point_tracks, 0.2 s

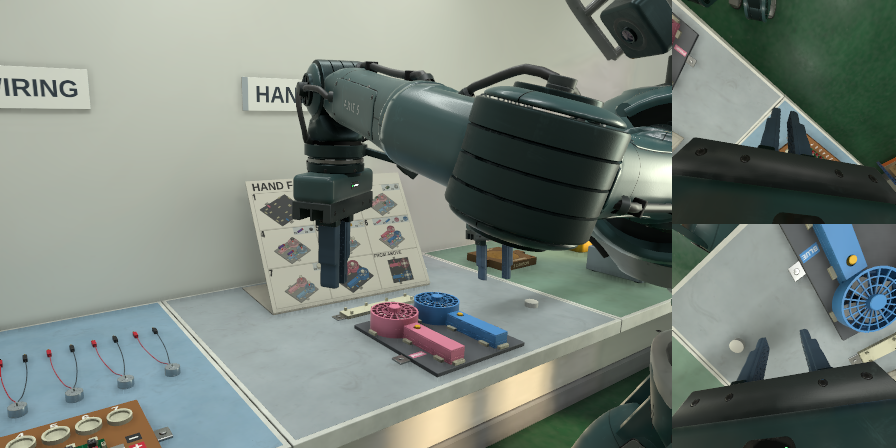R 336 105 1103, 1 100 7, -98 3 -21, 44. L -2 59 606, -1 98 21, -45 18 -87, 12. Base. Camera 417, 1 -98 -21
0: (493.8, 216.0, 1.095)
1: (507.1, 271.8, 1.110)
2: (479.5, 273.3, 1.096)
10: (334.5, 170.7, 0.581)
11: (326.9, 277.2, 0.592)
12: (339.2, 269.9, 0.620)
base: (0.000, 0.000, 0.000)

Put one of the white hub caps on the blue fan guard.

0: (512.4, 216.7, 1.118)
1: (526.9, 271.3, 1.129)
2: (501.1, 273.4, 1.112)
10: (334.7, 170.7, 0.581)
11: (327.0, 277.2, 0.592)
12: (339.3, 270.0, 0.620)
